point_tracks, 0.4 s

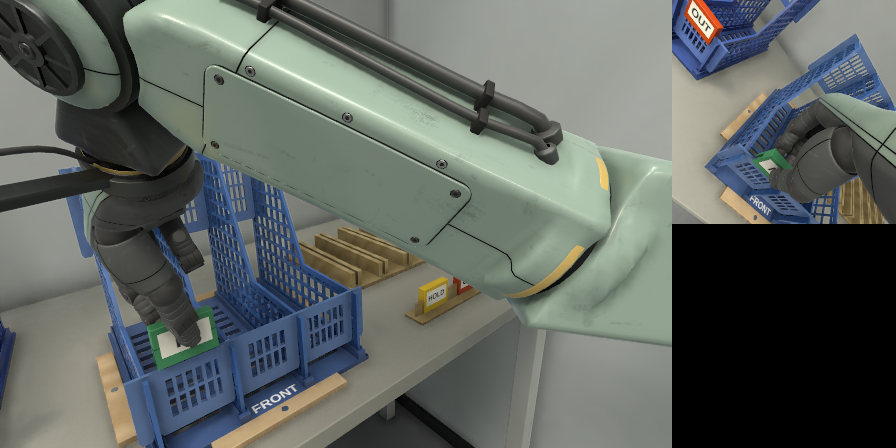R -144 91 351, 25 87 43, -66 -17 73, 7, tips 20 42 148, 30 68 149, 8 67 150, -13 52 68. Camera 325, -5 -95 -31
0: (112.9, 206.4, 0.299)
1: (183.6, 327.3, 0.341)
2: (173.3, 316.8, 0.360)
3: (0.020, 0.042, 0.148)
4: (0.030, 0.068, 0.149)
5: (0.008, 0.067, 0.150)
6: (-0.013, 0.052, 0.068)

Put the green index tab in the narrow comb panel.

0: (117.6, 220.4, 0.303)
1: (185.0, 336.5, 0.348)
2: (177.2, 328.2, 0.362)
3: (0.021, 0.061, 0.141)
4: (0.029, 0.058, 0.147)
5: (0.008, 0.056, 0.145)
6: (-0.013, 0.052, 0.067)
